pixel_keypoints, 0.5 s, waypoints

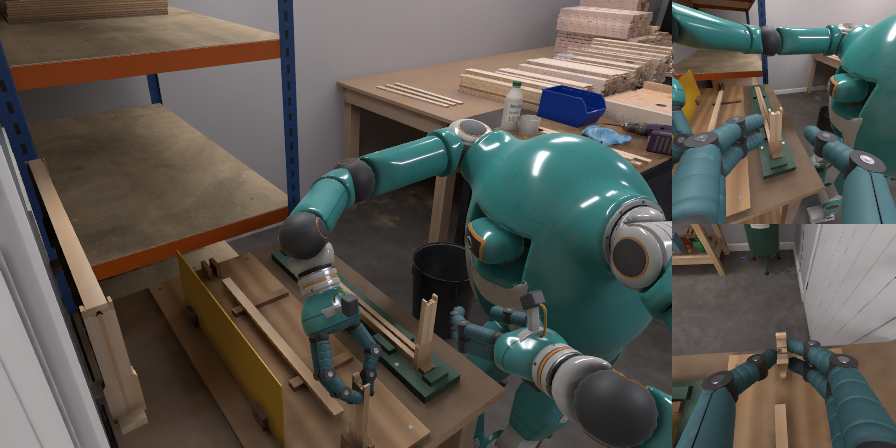R 30 235 680, 34 93 -14, -83 23 -50, 8, tips 0 -15 145, 12 10 147, -12 10 147. L 209 135 693, -28 -20 94, 96 -13 25, 43, tips 0 31 145, 12 -30 146, -12 -30 146. Base. Camera 676, 0 -87 -50

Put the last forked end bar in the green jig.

R492619495526735492514744498t500520490i500485493m500485493 L698694500662631501622643499t500500500i500500500m500500500 B500500500
